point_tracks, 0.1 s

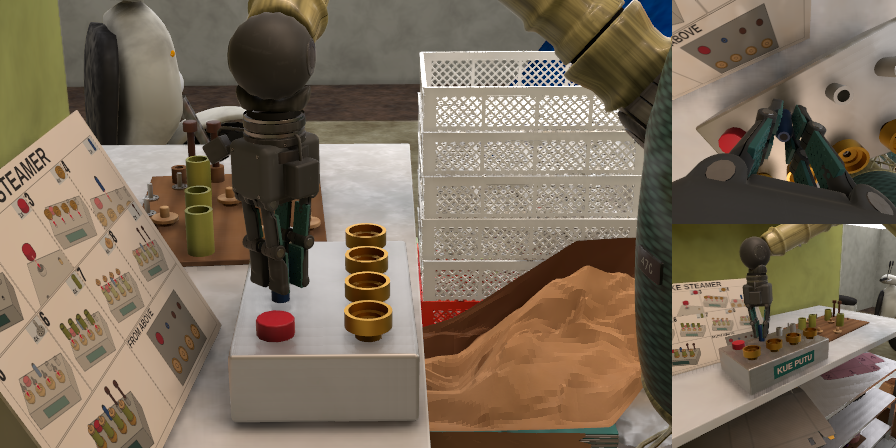R -60 48 1198, 1 94 35, 71 -26 66, 15. Camera 581, -2 -94 -35
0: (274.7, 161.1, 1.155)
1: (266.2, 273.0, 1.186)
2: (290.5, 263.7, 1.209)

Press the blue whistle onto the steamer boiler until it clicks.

0: (274.7, 176.4, 1.161)
1: (269.3, 286.3, 1.195)
2: (288.4, 278.6, 1.213)
